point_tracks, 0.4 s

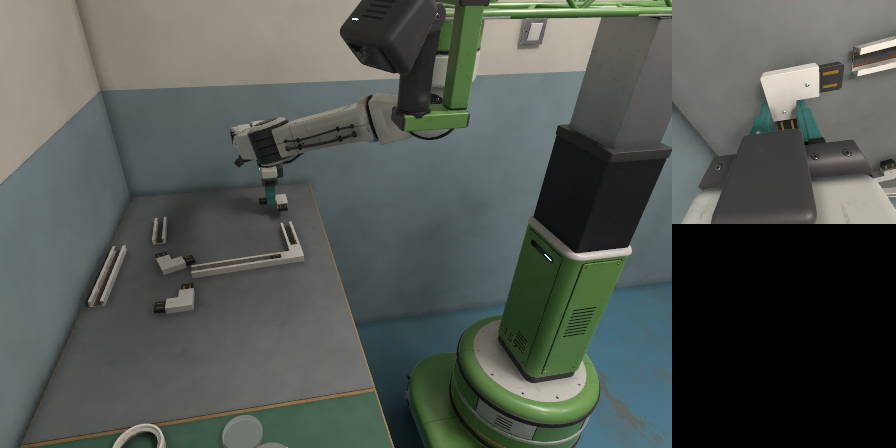R -215 -84 1414, 0 85 52, 22 51 -83, 34. Base. Camera 718, 0 -85 -52
0: (266.7, 163.8, 1.351)
1: (268.9, 193.7, 1.436)
2: (270.4, 201.3, 1.391)
base: (0.000, 0.000, 0.000)

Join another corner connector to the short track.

0: (267.1, 167.7, 1.349)
1: (269.4, 198.2, 1.430)
2: (270.7, 204.4, 1.394)
